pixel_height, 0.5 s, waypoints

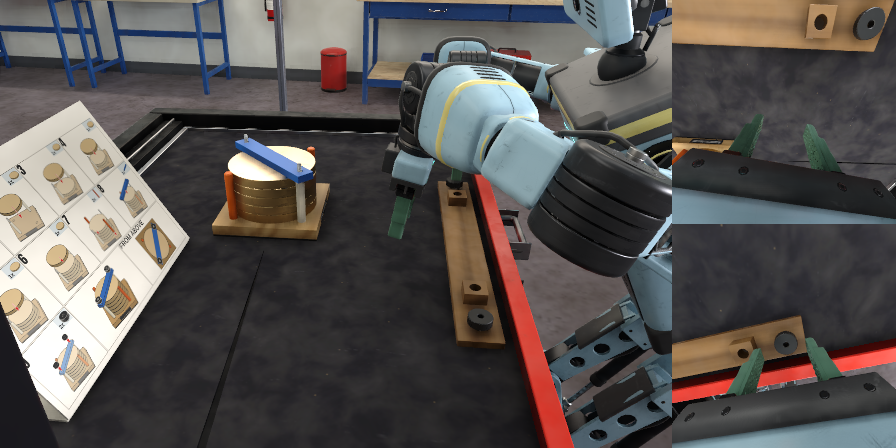R 250 467 1042, 0 100 1, 10 -1 99, 59. L 96 407 715, -16 99 5, -30 0 -95, 57. Base. Camera 528, 0 50 87, 100 1 0

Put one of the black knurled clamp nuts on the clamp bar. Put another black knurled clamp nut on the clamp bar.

R454167062500500500500 L485295063497465481500 B500500500
